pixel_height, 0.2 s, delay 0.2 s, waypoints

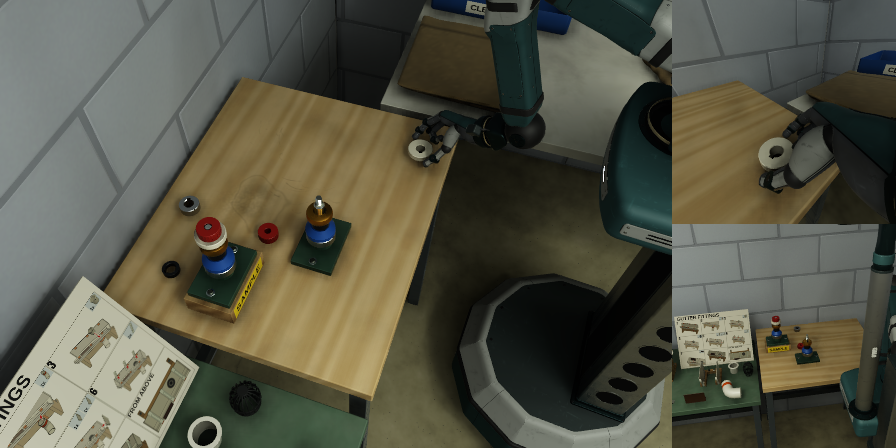R 173 1010 903, -69 71 -15, -22 0 98, 44, tips 15 6 124, 15 87 125, 6 43 74. Camera 1031, -1 82 57, 100 2 0

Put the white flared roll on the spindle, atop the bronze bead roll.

R422146022500501500490t500507500i500491500m500500498
